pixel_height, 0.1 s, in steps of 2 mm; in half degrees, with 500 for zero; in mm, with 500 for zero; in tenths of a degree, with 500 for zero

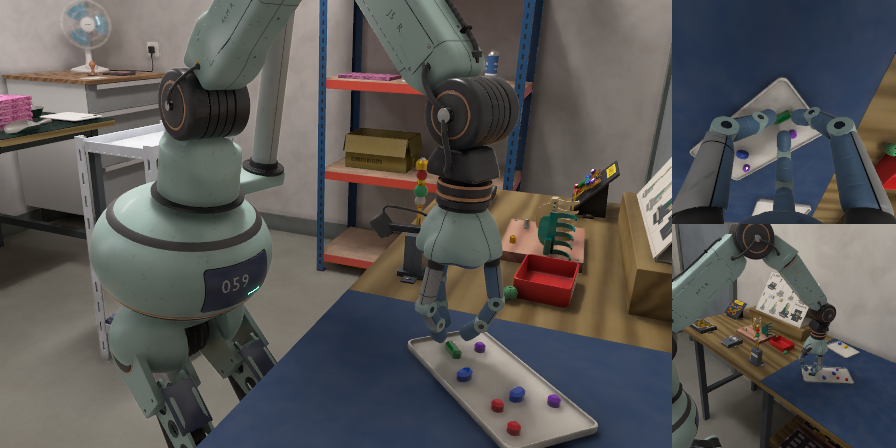R 143 333 617, -1 100 1, 74 0 67, 22, tips 0 -19 147, 16 9 146, -17 10 147. Base. Camera 1172, 1 32 95, 100 -2 0

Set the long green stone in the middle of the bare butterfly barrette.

R451324420500502500501t500500500i500500500m500500499
